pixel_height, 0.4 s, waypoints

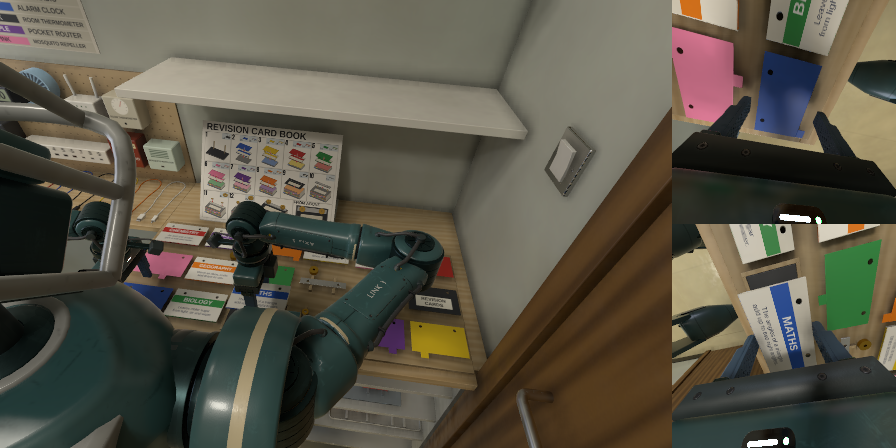R -135 607 455, 1 100 0, 11 0 99, 75. L -430 647 486, 0 100 1, -11 1 -99, 88. Base. Camera 700, 4 65 76, 100 -6 0

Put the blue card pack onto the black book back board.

R252295087500501502494 L134288054499501500500 B499500500
